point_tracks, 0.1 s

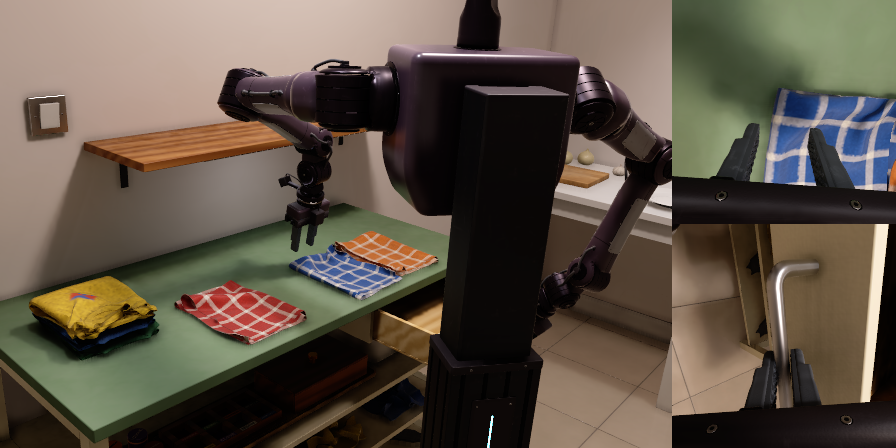R 414 270 1699, -51 56 66, -54 -80 27, 12. L -86 50 1754, -16 86 48, 68 -26 68, 44. Base. Camera 1492, 4 -94 -33
0: (534.0, 308.0, 1.620)
1: (504.2, 336.2, 1.694)
2: (496.6, 325.6, 1.703)
10: (308.1, 201.7, 1.697)
11: (310.4, 239.0, 1.776)
12: (292.6, 245.8, 1.733)
base: (0.000, 0.000, 0.000)

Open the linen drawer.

0: (542.7, 310.8, 1.607)
1: (511.1, 337.3, 1.683)
2: (506.2, 330.5, 1.688)
10: (308.2, 201.6, 1.696)
11: (310.5, 238.9, 1.776)
12: (292.7, 245.7, 1.732)
